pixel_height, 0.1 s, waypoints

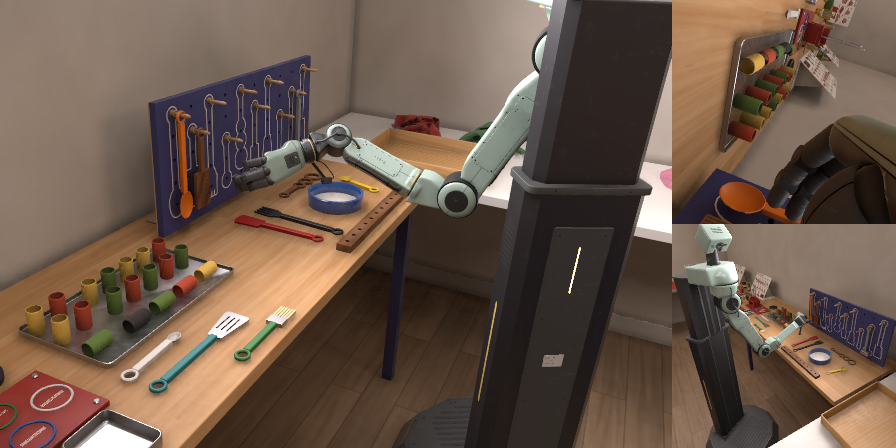R -206 586 1525, -89 35 28, -30 -1 -95, 27, tips 19 33 149, 31 79 150, 8 80 149, -13 49 80. Base. Camera 744, 2 42 91, 100 -5 0

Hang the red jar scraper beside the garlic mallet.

R266189126477500444501t500500500i500499500m500500500r500500499 B500500500
